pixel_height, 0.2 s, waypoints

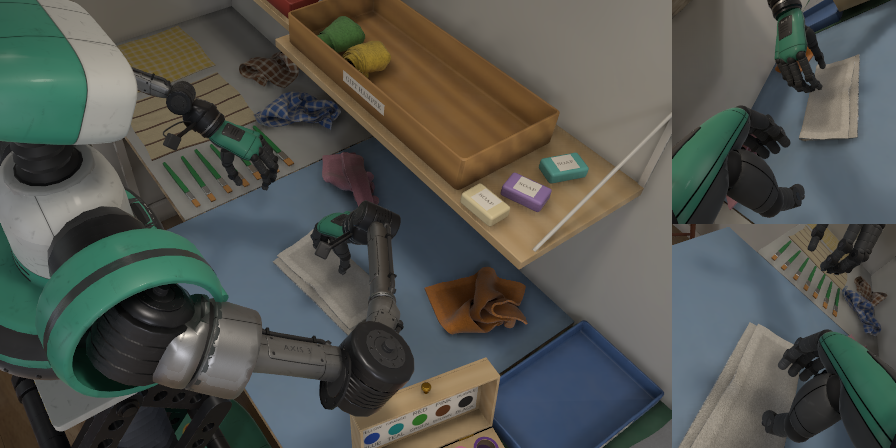R 2 1011 809, 0 100 0, -60 0 80, 51, tips 15 14 124, 21 80 125, 4 79 125, -13 80 121, -27 82 109. L -166 946 960, 15 99 -5, -95 16 26, 46, tips 15 -16 124, 21 -77 125, 3 -78 125, -12 -78 122, -28 -80 110. Base. Camera 1092, 1 75 67, 100 -1 0

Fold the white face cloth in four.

R330256076500492500499t500500500i500500500m500500500r500500500l500500500 L250178150500507499499t500500500i500500500m500500500r500500500l500500500 B500500500
